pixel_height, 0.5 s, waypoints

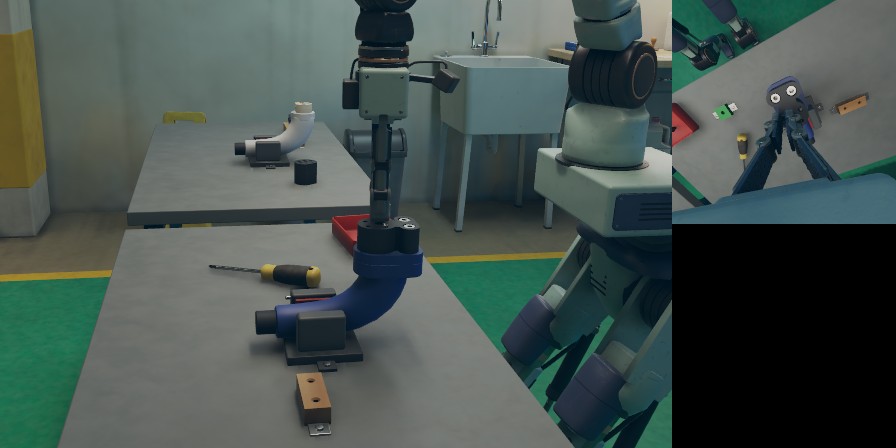R 63 284 979, 1 100 0, -2 0 -100, 8. Base. Camera 476, 1 30 95, 100 -2 0

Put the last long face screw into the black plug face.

R377203192500635501492 B500500500
